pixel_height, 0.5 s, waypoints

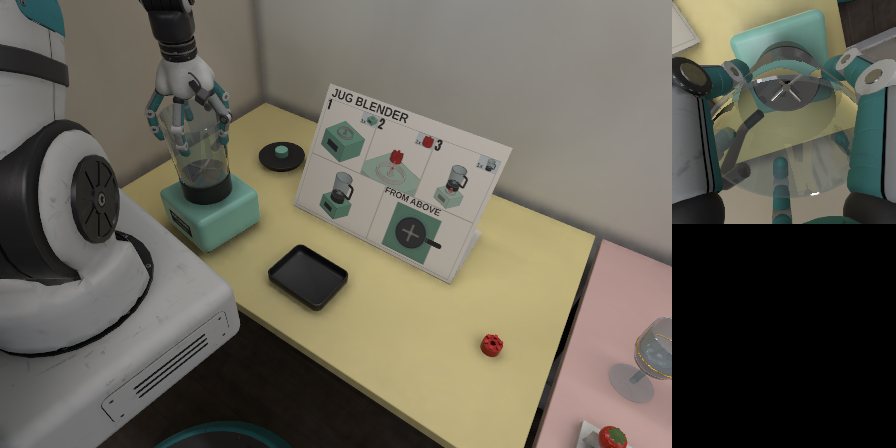R -257 467 725, 0 100 0, -92 0 38, 110, tips 0 -60 147, 61 -18 147, 37 55 147, -40 48 146, -57 -20 147. Base. Camera 718, 2 70 71, 100 -3 0

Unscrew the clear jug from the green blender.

R194127257500398500486t500523496i462512492m477463491r531470490l535520489 B500500500
